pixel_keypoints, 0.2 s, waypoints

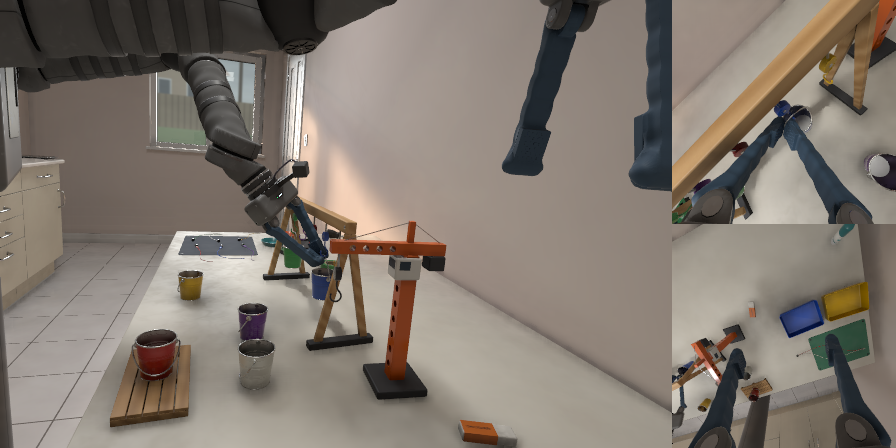R 171 -42 273, -8 98 18, 7 18 -98, 124. L -35 64 741, 59 77 23, -44 55 -71, 0. Camera 1114, 8 -98 -18

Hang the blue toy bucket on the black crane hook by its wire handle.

L442471498479547501483541495
